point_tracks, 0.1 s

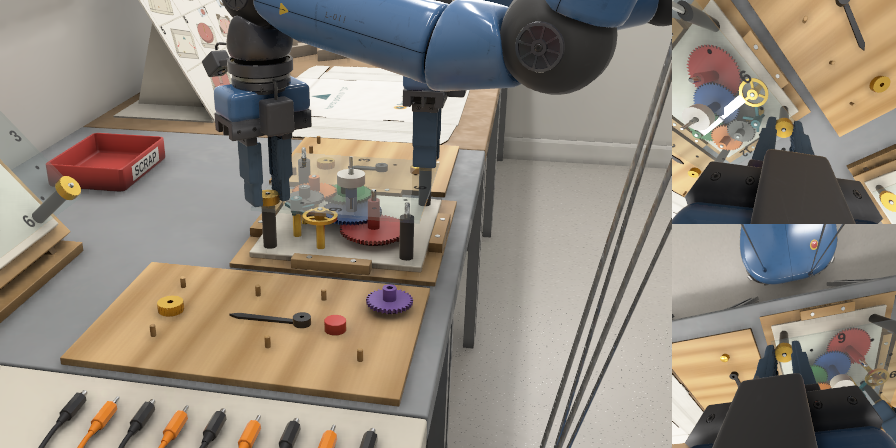R 114 -89 1078, 2 91 40, -23 40 -89, 23. L -78 -38 970, 2 91 40, -87 21 -44, 23. Base. Camera 440, -1 -91 -40
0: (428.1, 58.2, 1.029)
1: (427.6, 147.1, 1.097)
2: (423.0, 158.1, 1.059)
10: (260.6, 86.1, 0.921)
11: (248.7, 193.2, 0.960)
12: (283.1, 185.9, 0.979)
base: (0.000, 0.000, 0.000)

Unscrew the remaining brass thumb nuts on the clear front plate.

0: (428.6, 58.6, 1.029)
1: (422.8, 146.0, 1.102)
2: (429.1, 160.1, 1.053)
10: (261.2, 86.4, 0.921)
11: (248.4, 196.5, 0.952)
12: (284.3, 183.5, 0.987)
